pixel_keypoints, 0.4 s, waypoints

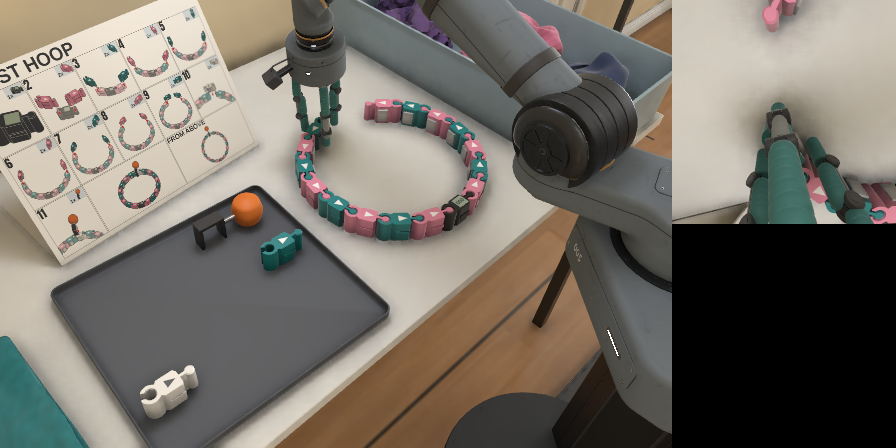R -27 -185 1175, 4 60 80, 97 18 -18, 51. Base. Camera 766, 3 -68 -73

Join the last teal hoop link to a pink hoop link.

R477255446463331451500342449 B500500500
